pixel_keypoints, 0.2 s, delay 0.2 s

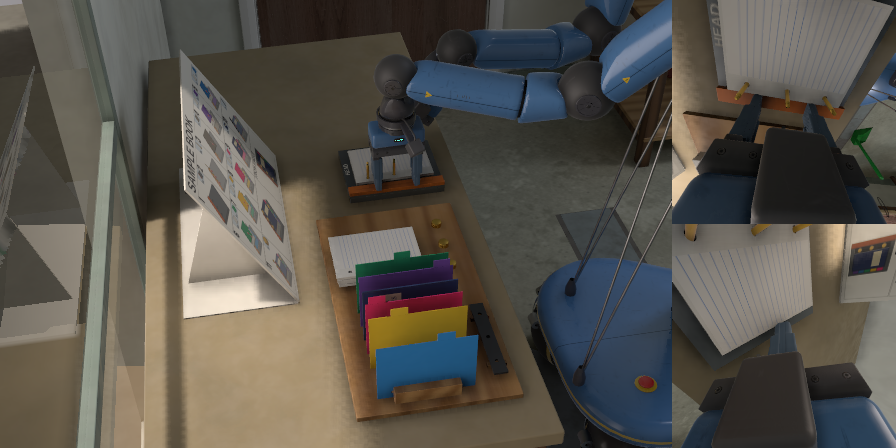R 94 -169 1858, -59 70 41, -79 -39 -47, 0. L 113 -84 1760, 5 75 66, 99 -14 8, 60. Base. Camera 1109, -5 -77 -64

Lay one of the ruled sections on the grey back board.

R584300501550373500543367500 L559353499579427499539435500 B500500500
